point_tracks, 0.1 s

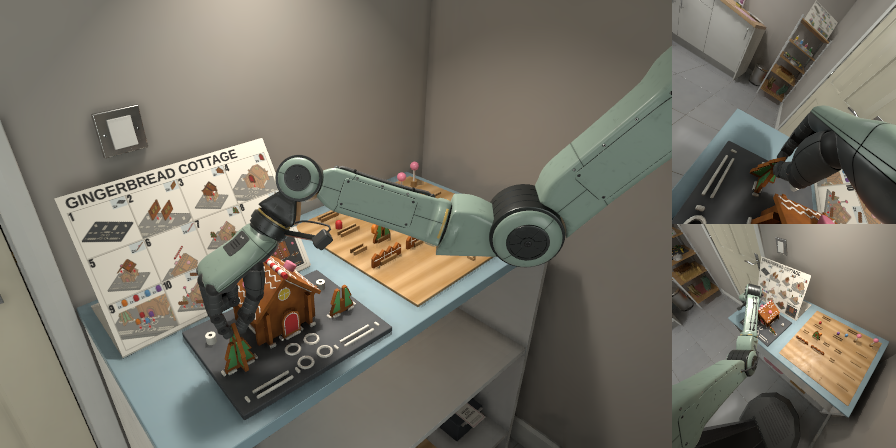R -165 165 792, -6 90 44, -86 18 -48, 0, tips 20 46 148, 22 67 150, 8 54 76, -13 52 68. Camera 631, -4 -87 -50
0: (230.7, 261.3, 0.739)
1: (239.0, 323.5, 0.797)
2: (227.1, 326.9, 0.787)
3: (0.020, 0.046, 0.148)
4: (0.022, 0.067, 0.150)
5: (0.008, 0.054, 0.076)
6: (-0.013, 0.052, 0.068)

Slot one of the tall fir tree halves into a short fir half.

0: (231.3, 264.2, 0.742)
1: (239.5, 326.1, 0.799)
2: (227.7, 329.5, 0.790)
3: (0.021, 0.055, 0.146)
4: (0.023, 0.059, 0.147)
